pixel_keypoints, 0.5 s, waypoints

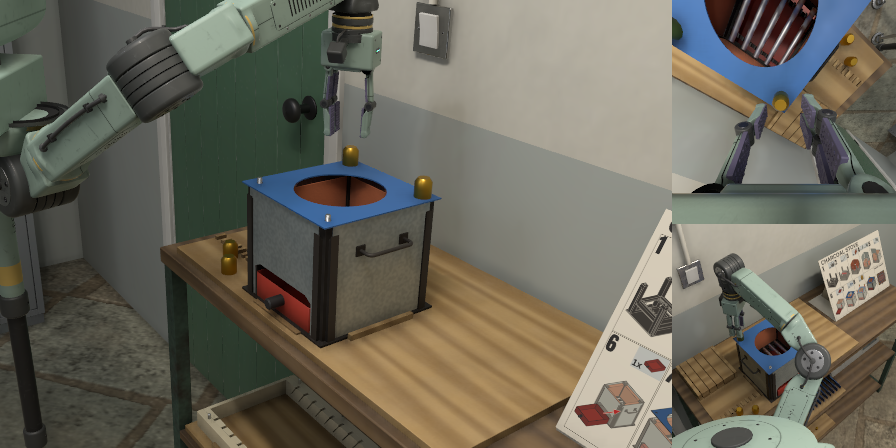R 20 -161 1247, -3 92 39, -94 -16 29, 43. Base. Camera 600, 4 -92 -39

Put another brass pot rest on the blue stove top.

R475240490497351502460352488 B500501500
